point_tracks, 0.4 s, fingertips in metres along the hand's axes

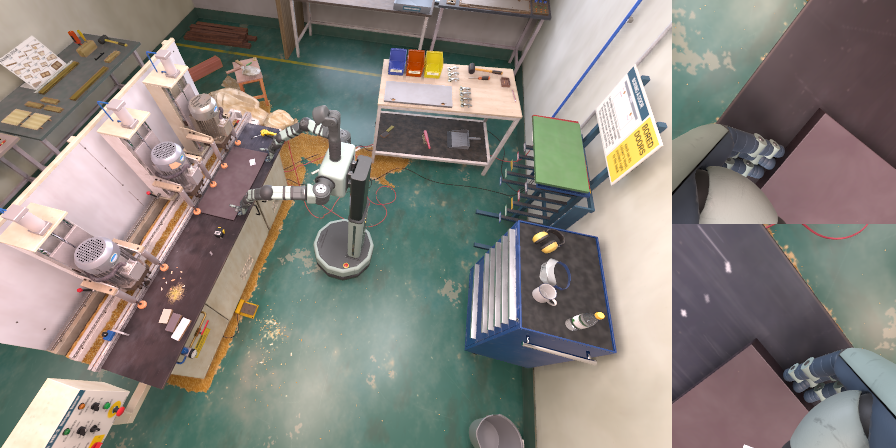R -550 -533 2327, -91 -5 41, 31 55 77, 81, tips 13 -10 103, 18 89 104, 3 90 105, -11 90 102. L -688 -96 2084, -91 -4 41, -32 -55 -77, 81, tips 13 10 103, 18 -89 104, 3 -90 105, -11 -90 102. Base. Camera 1803, -2 -50 -87
0: (275.9, 152.3, 2.279)
1: (259.4, 148.1, 2.289)
2: (266.0, 157.7, 2.366)
3 thumb: (0.013, -0.010, 0.103)
4 index: (0.018, 0.089, 0.104)
5 middle: (0.003, 0.090, 0.105)
6 ring: (-0.011, 0.090, 0.102)
10: (247.8, 209.2, 2.034)
11: (229.6, 204.4, 2.045)
12: (238.1, 213.1, 2.122)
13 thumb: (0.013, 0.010, 0.103)
14 index: (0.018, -0.089, 0.104)
15 middle: (0.003, -0.090, 0.105)
16 ring: (-0.011, -0.090, 0.102)
base: (0.000, 0.000, 0.000)

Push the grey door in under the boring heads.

0: (273.7, 152.0, 2.282)
1: (257.2, 147.7, 2.291)
2: (263.7, 157.3, 2.369)
5 middle: (0.004, 0.087, 0.105)
10: (245.5, 208.7, 2.038)
11: (227.2, 203.8, 2.048)
12: (235.7, 212.5, 2.126)
15 middle: (0.003, -0.086, 0.106)
